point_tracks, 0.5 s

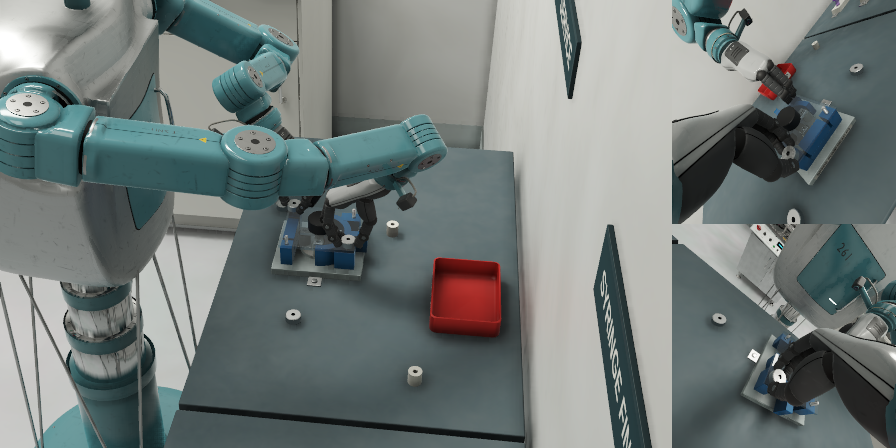R 21 24 1603, 0 79 61, -96 -16 21, 17, tips 17 31 124, 24 63 125, 6 62 125. L -73 -38 1681, 0 80 60, -91 -25 32, 17, tips 14 -31 124, 24 -62 125, 5 -62 124. Base. Camera 1062, 0 -80 -61
0: (348.9, 177.8, 1.530)
1: (358.7, 239.2, 1.599)
2: (337.2, 235.6, 1.607)
3: (0.017, 0.031, 0.124)
4: (0.024, 0.063, 0.125)
5: (0.006, 0.062, 0.125)
10: (291.5, 142.6, 1.609)
11: (283.7, 198.6, 1.687)
12: (302.7, 203.7, 1.675)
13: (0.014, -0.031, 0.124)
14: (0.024, -0.062, 0.125)
15: (0.005, -0.062, 0.124)
base: (0.000, 0.000, 0.000)

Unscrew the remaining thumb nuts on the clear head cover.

0: (348.9, 177.7, 1.530)
1: (354.4, 238.4, 1.601)
2: (341.6, 236.5, 1.605)
3: (0.015, 0.047, 0.119)
4: (0.023, 0.055, 0.123)
5: (0.006, 0.054, 0.122)
10: (292.0, 143.2, 1.607)
11: (287.8, 200.4, 1.683)
12: (299.7, 202.5, 1.678)
13: (0.017, -0.047, 0.119)
14: (0.023, -0.056, 0.123)
15: (0.005, -0.057, 0.122)
